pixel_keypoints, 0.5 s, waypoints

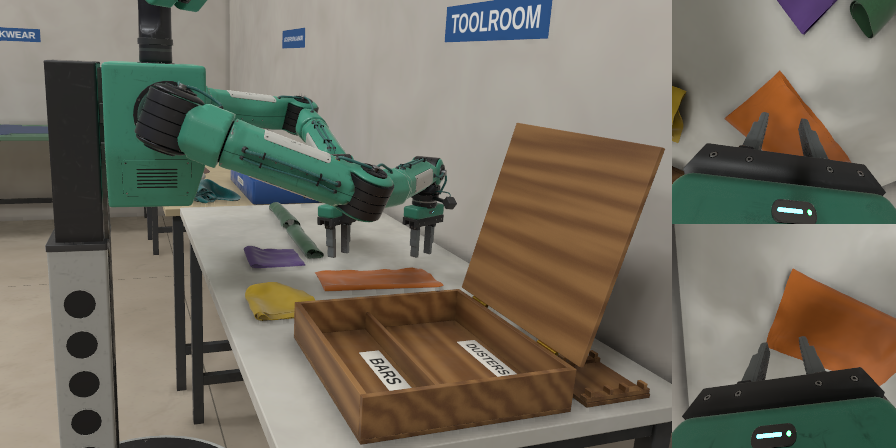R 220 69 1663, -4 97 23, -71 14 -69, 44. L 7 67 1628, 1 98 21, 61 -17 77, 45. Base. Camera 1378, 4 -97 -24

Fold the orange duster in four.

R586480490593546486572549496 L512475487522542486499548493 B500500500
